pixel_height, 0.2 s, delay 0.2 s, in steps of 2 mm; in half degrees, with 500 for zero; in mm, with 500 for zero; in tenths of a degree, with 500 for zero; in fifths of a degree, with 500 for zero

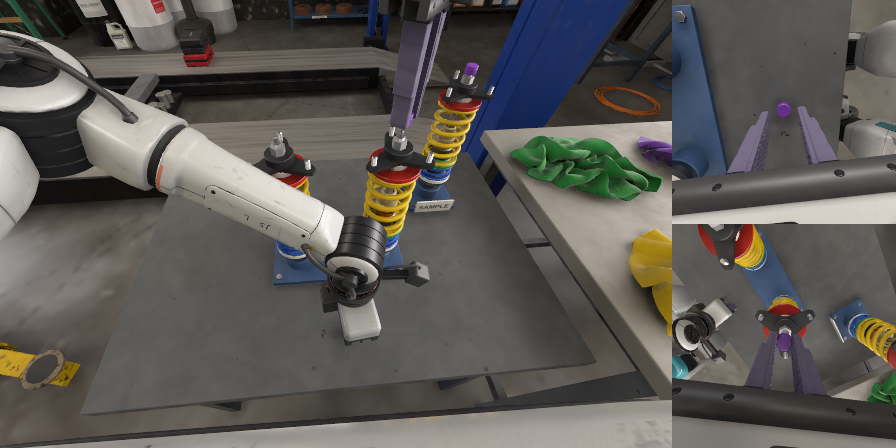R 93 193 341, 0 100 0, 56 0 83, 21. L 23 513 162, 0 100 0, 19 0 -98, 39. Base. Head -3 52. Camera 1283, 0 79 61, 100 0 0

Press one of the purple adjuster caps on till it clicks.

R405113543500500500490 L347323383500500500500 B500500500
